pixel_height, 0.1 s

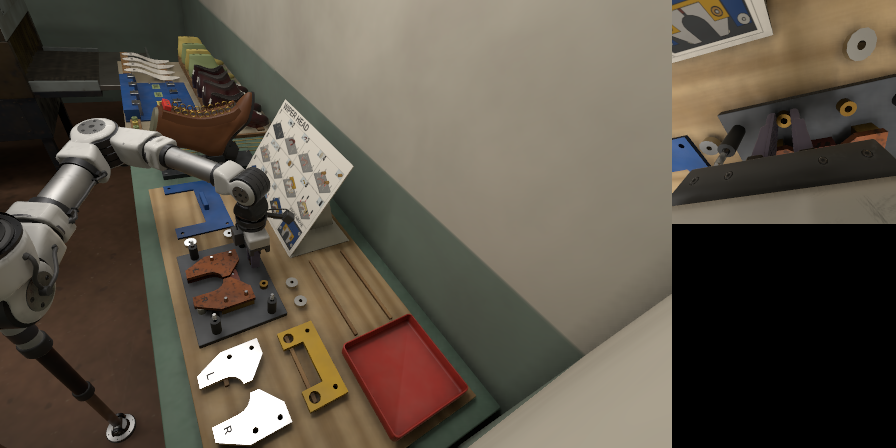R -121 611 541, 1 100 0, 49 0 -87, 19. Base. Camera 649, 10 65 76, 99 -15 0

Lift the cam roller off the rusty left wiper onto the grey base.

R252258038500500500512 B500500500
